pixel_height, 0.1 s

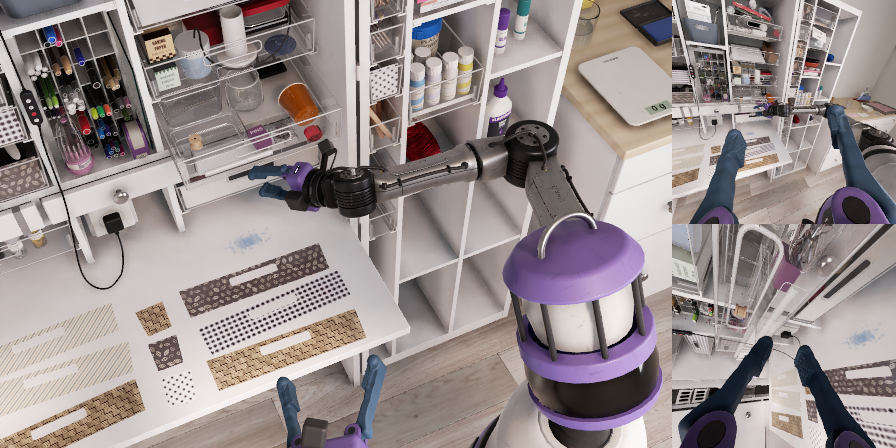R -170 1167 1043, -82 35 46, 35 93 -9, 30. L -31 875 473, 1 7 100, 92 -39 2, 100. Camera 1421, -2 78 63, 100 3 0

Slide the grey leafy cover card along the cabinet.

R261194220499483494500 L330378546
